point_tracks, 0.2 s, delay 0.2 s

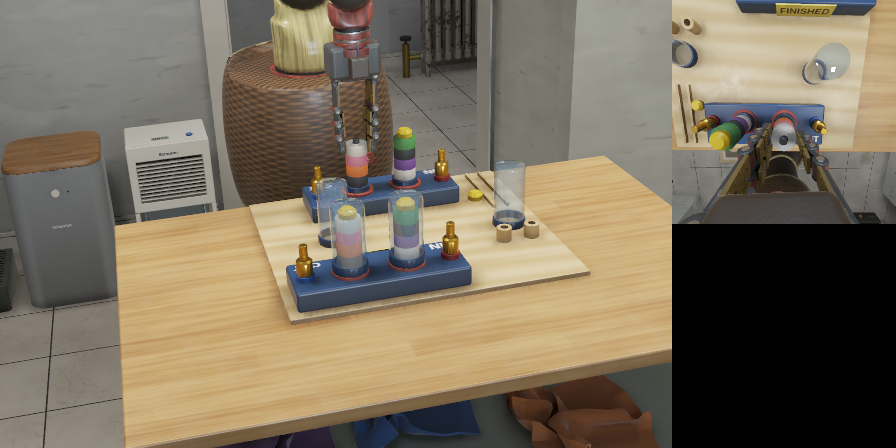R 36 -152 1741, 5 90 43, -96 16 -23, 39. Base. Camera 769, -6 -90 -44
0: (352.0, 74.6, 1.689)
1: (370.1, 136.6, 1.747)
2: (339.2, 141.2, 1.734)
base: (0.000, 0.000, 0.000)

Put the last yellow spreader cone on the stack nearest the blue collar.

0: (352.1, 76.6, 1.691)
1: (373.9, 137.9, 1.751)
2: (335.1, 143.6, 1.734)
